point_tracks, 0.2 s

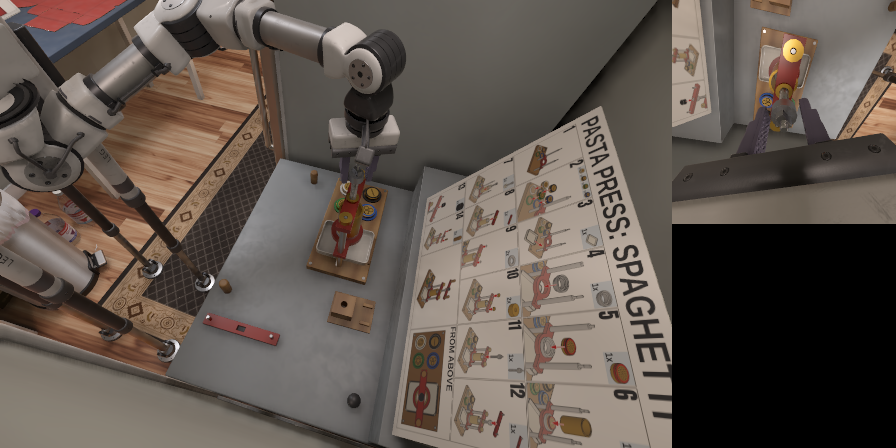R 40 -96 604, -6 54 84, -99 10 -13, 38. Camera 753, 6 -54 -84
0: (363.7, 124.2, 0.504)
1: (369.9, 172.8, 0.608)
2: (340.8, 175.1, 0.601)

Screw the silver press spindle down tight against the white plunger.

0: (363.9, 123.8, 0.503)
1: (363.6, 170.1, 0.610)
2: (347.4, 177.1, 0.597)
